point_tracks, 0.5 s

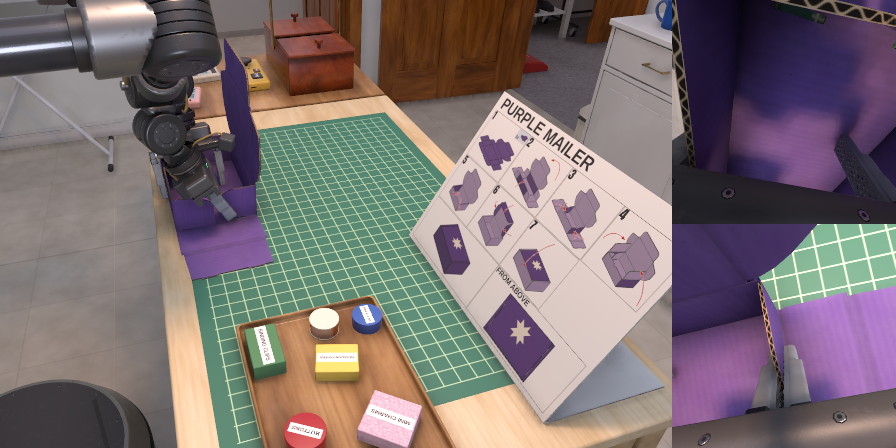R -206 -24 1068, 43 64 64, 33 55 -77, 3. L -296 -80 1159, 12 92 38, 92 -25 30, 109. Base. Camera 624, 0 -81 -58
0: (189.7, 166.1, 0.991)
1: (226.0, 207.2, 1.077)
2: (228.2, 213.6, 1.059)
10: (178.9, 127.3, 1.114)
11: (222.6, 177.2, 1.179)
12: (160.7, 191.4, 1.139)
base: (0.000, 0.000, 0.000)

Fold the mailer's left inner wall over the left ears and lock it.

0: (193.4, 174.0, 1.002)
1: (228.6, 213.9, 1.088)
2: (231.1, 220.7, 1.070)
10: (157.3, 93.2, 1.084)
11: (199.5, 149.2, 1.140)
12: (138.5, 157.8, 1.116)
